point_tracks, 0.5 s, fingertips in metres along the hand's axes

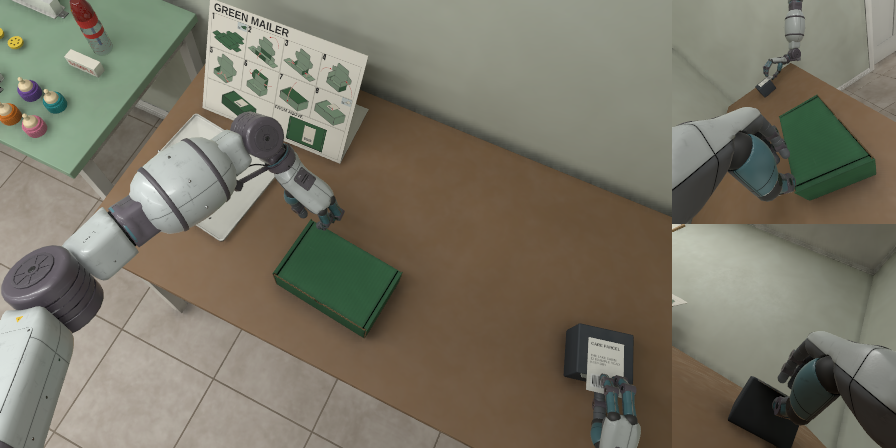R 564 347 1135, 19 -61 77, 11 -77 -63, 25, tips 21 35 153, 30 80 154, 6 80 154. L -52 -17 1208, 2 41 91, -89 -40 20, 27, tips 22 -34 153, 30 -82 155, 5 -82 154. Base. Camera 1260, 0 -40 -92
0: (615.6, 440.7, 1.043)
1: (599.3, 394.4, 1.149)
2: (608.4, 382.1, 1.121)
3 thumb: (0.021, 0.035, 0.153)
4 index: (0.030, 0.080, 0.154)
5 middle: (0.006, 0.080, 0.154)
10: (307.8, 190.7, 1.098)
11: (302.3, 211.4, 1.212)
12: (321.0, 219.8, 1.203)
13 thumb: (0.022, -0.034, 0.153)
14 index: (0.030, -0.082, 0.155)
15 middle: (0.005, -0.082, 0.154)
base: (0.000, 0.000, 0.000)

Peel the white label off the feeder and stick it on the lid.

0: (615.6, 440.7, 1.043)
1: (600.8, 392.3, 1.145)
2: (606.8, 384.2, 1.126)
3 thumb: (0.022, 0.042, 0.153)
4 index: (0.030, 0.071, 0.155)
5 middle: (0.006, 0.071, 0.155)
10: (307.8, 190.7, 1.098)
11: (302.2, 211.4, 1.212)
12: (321.0, 219.8, 1.203)
13 thumb: (0.021, -0.035, 0.153)
14 index: (0.030, -0.081, 0.154)
15 middle: (0.005, -0.081, 0.155)
